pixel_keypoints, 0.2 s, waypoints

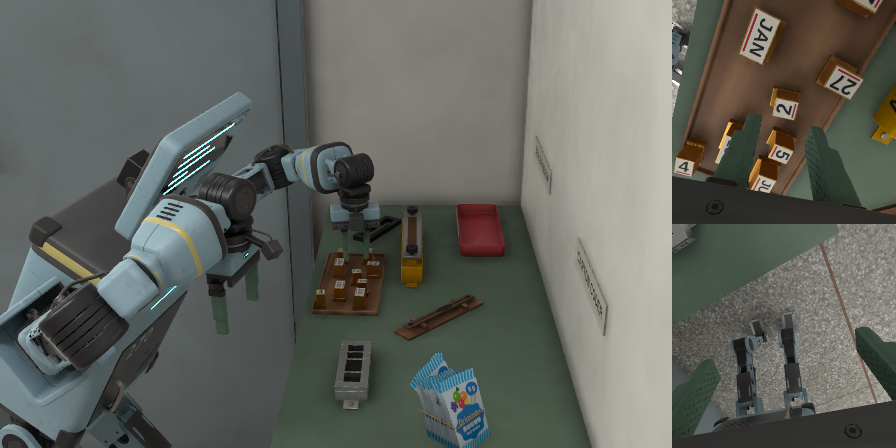R -168 146 1469, 3 92 40, -33 39 -86, 110. L 47 70 2026, 3 92 39, 100 -6 7, 36. Base. Camera 960, -3 -92 -40

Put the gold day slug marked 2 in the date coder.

R396531500 L518475503531544503507547503 B500500500
